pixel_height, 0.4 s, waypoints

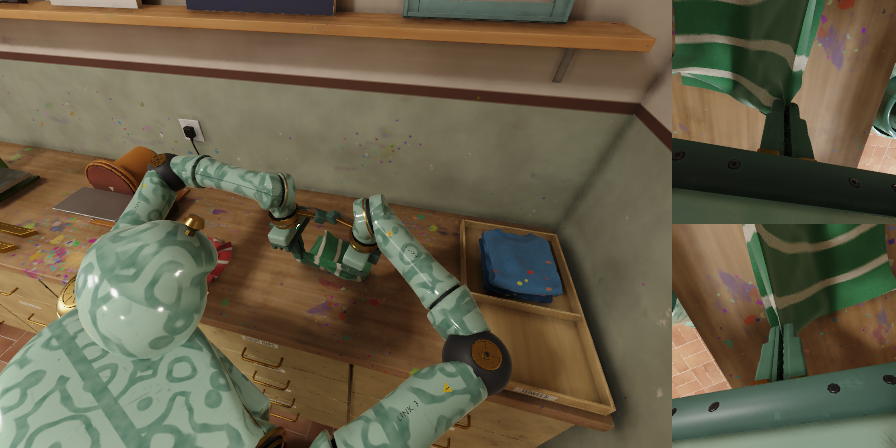R 35 601 484, -15 97 18, 40 -10 91, 3. L -101 605 539, 15 99 3, -39 9 -92, 4. Base. Camera 738, -1 68 73, 100 1 0

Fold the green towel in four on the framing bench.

R344287126487497506498 L290270123488502506496 B500500500
